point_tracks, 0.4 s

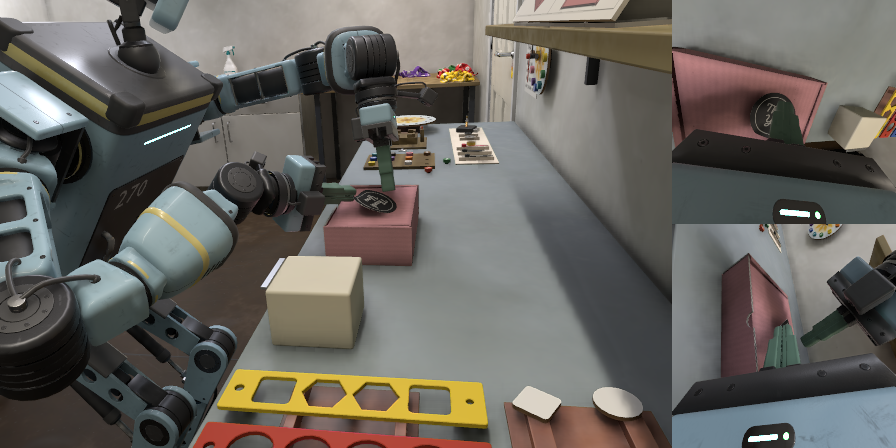R 18 -51 848, 79 -4 61, 25 -89 -39, 0. L 86 -66 831, 14 99 4, -21 7 -98, 0. Base. Camera 349, -7 -93 -36
0: (284.7, 193.0, 0.776)
1: (344.3, 197.9, 0.852)
2: (347.4, 187.0, 0.844)
10: (377.2, 110.2, 0.826)
11: (386.4, 183.0, 0.821)
12: (387.7, 183.1, 0.841)
base: (0.000, 0.000, 0.000)

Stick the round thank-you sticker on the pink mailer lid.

0: (284.7, 192.6, 0.776)
1: (344.2, 197.6, 0.853)
2: (347.3, 186.8, 0.845)
10: (378.3, 128.2, 0.834)
11: (387.8, 200.3, 0.828)
12: (389.0, 200.1, 0.848)
